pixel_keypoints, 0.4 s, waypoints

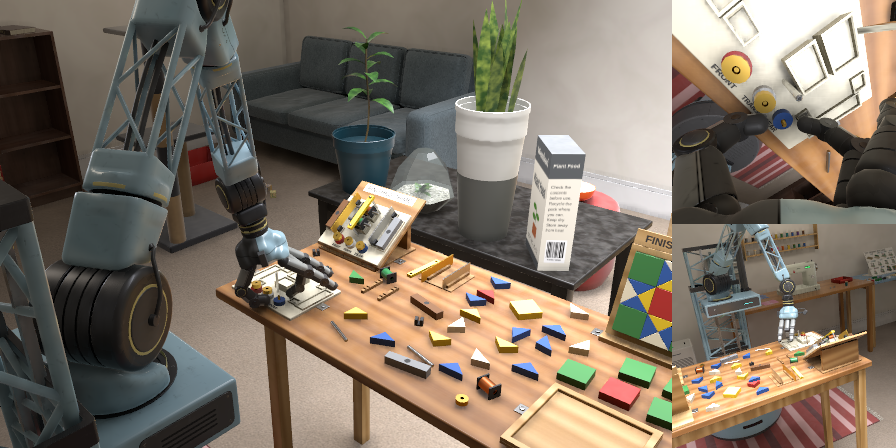R -127 169 1416, 25 87 42, 95 -30 5, 35, tips 0 -31 157, 30 122 159, 0 27 160, -30 122 159. Base. Camera 754, -2 -91 -41

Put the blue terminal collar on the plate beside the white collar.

R432539487435614487461601488t500499503i500503498m500499500r500502498 B500500500
